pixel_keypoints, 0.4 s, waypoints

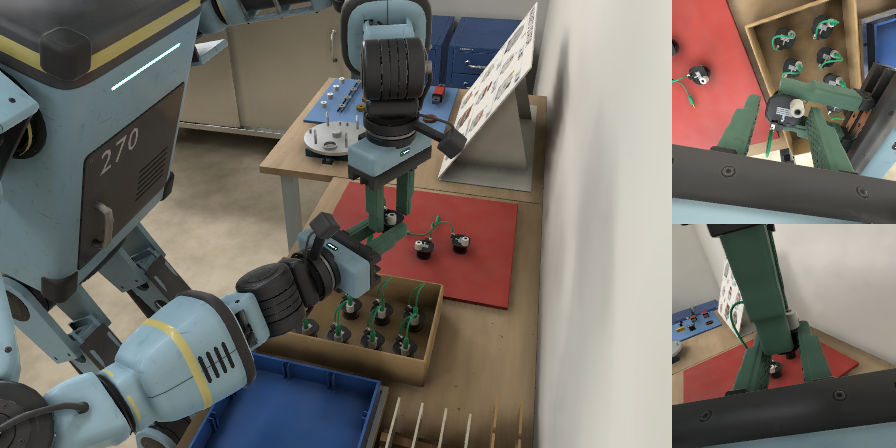R 75 4 805, 74 -42 53, 67 41 -62, 25. L 75 -14 796, 5 80 59, -73 43 -53, 45. Base. Camera 667, -4 -80 -60

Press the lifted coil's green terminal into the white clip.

R489560500546498491558507510 L529330526518464513552439511
